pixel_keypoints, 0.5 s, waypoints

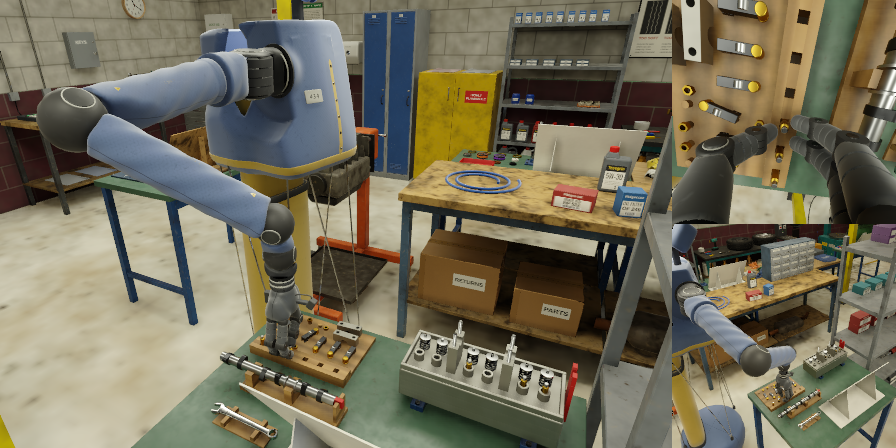R -123 308 1095, 2 91 41, -38 39 -84, 15, tips 0 -20 177, 15 18 178, -15 18 178. Camera 763, -2 -91 -41

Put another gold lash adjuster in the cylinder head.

R448622502453675498449685505t500506500i500495500m500495500
